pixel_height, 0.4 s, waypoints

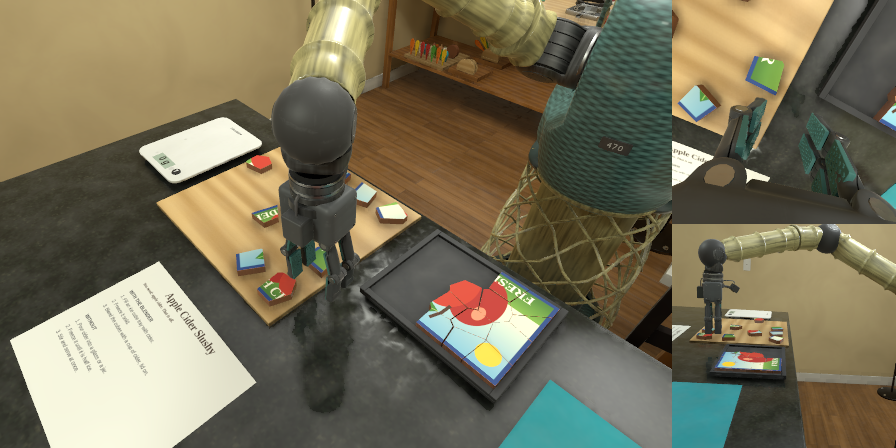R -20 439 380, 0 100 0, 80 0 -60, 55. Camera 505, 0 68 73, 100 0 0

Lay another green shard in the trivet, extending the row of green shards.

R275274053499508501500
